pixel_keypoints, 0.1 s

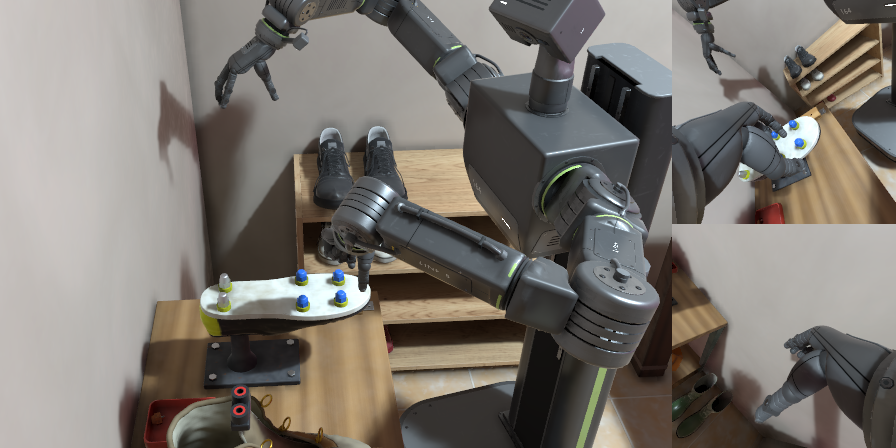R -165 -235 1429, 0 81 59, -96 16 -22, 81, tips 13 -10 103, 18 89 104, 3 90 105, -11 90 102, -24 88 86. L 29 71 1102, 0 81 59, 22 58 -79, 24, tips 16 -14 105, 13 -65 105, 6 -37 58, -8 -34 51, -18 -33 46. Base. Camera 963, 0 -81 -59

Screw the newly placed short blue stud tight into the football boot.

R408223500 L541471444548596442528558453t497511500i500490500m499500504r500500502l500500502 B500500500
